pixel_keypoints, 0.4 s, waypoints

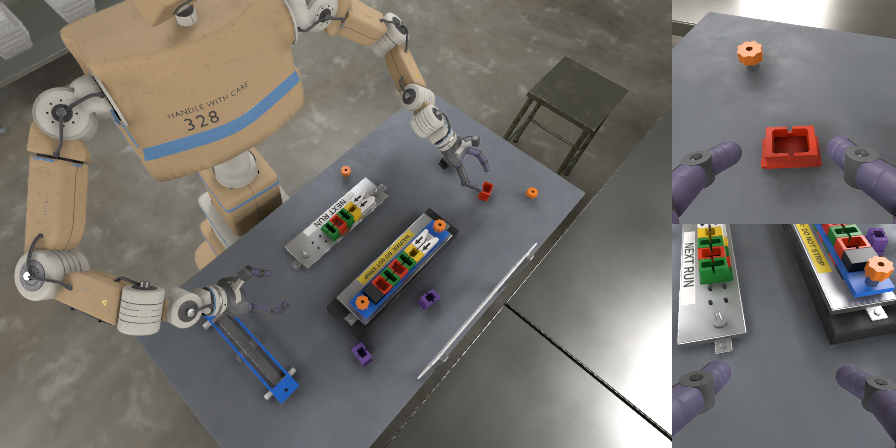R -139 148 987, 66 -3 75, 51 76 -41, 68, tips 0 -43 146, 0 42 146. L 410 -131 1219, 73 59 35, -43 79 -43, 55, tips 0 36 146, 0 -36 146. Base. Camera 1062, 0 -48 -88

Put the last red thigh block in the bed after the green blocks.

R394608500429570502448622499t500501500i500500500 L618393504640452503648418505i500500500 B500500500
